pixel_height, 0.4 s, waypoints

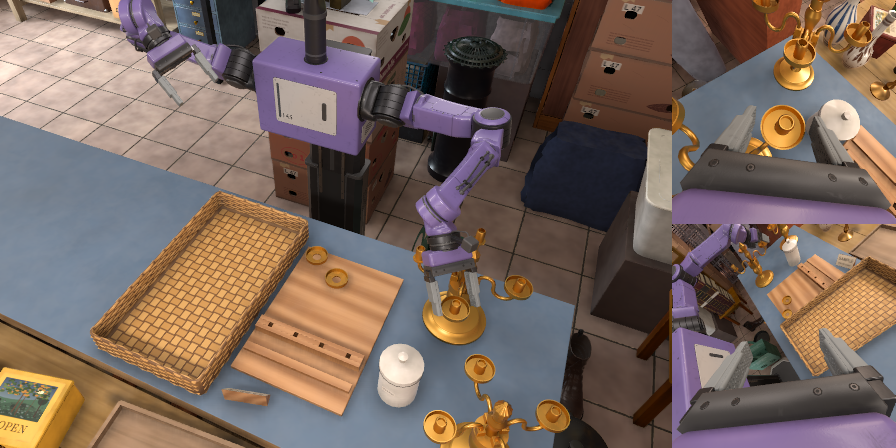R -334 667 1100, 61 66 -45, -73 24 -64, 94. L 258 900 636, 19 71 -68, -96 0 -27, 75. Base. Camera 1101, 0 72 70, 100 -1 0

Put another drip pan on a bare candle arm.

R195087434 L455298213500500500500 B500500500
